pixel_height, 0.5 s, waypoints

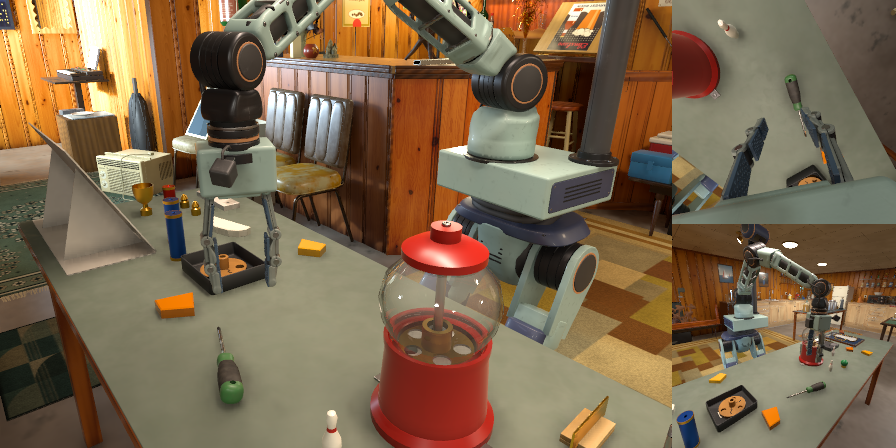R -128 313 626, 0 100 1, -96 0 -28, 61. Base. Camera 486, 0 36 93, 100 0 0

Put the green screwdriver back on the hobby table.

done
